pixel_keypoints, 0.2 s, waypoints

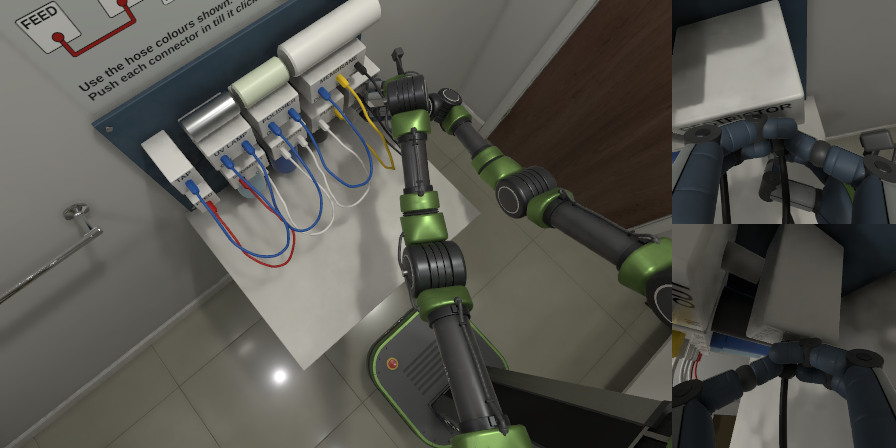R 77 -306 1019, -97 6 24, 22 -25 94, 0, tips 0 -9 127, 12 -2 126, -12 16 131. L 103 -354 933, -45 -34 82, 87 -34 34, 0, tips 0 9 127, 12 1 127, -12 -17 132. Base. Camera 991, 2 -29 -96

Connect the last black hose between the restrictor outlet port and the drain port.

R569329501525337496527338505t500494501i500509501m500505500 L567297501544292503534296500t500506501i500491501m500494500
